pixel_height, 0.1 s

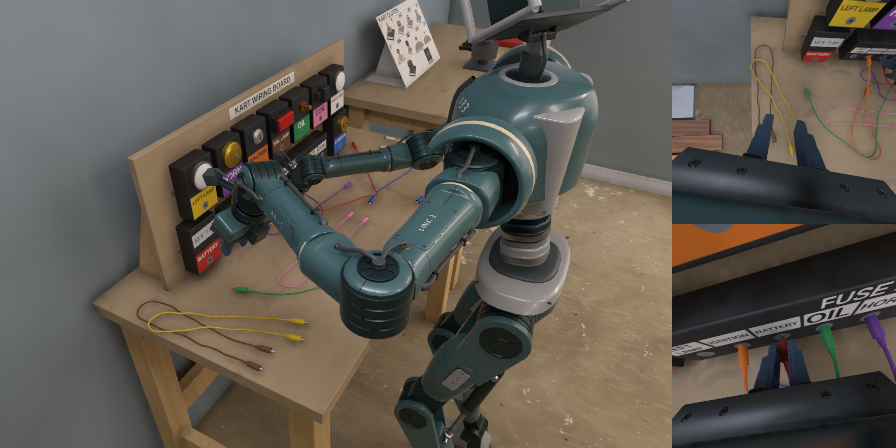R -189 811 1197, -60 73 32, 49 2 87, 12. L -196 607 766, -37 87 33, 67 0 74, 28. Base. Camera 882, 0 59 81, 100 1 0

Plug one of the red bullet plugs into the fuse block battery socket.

R266204071501500501489 L233243274 B500500500
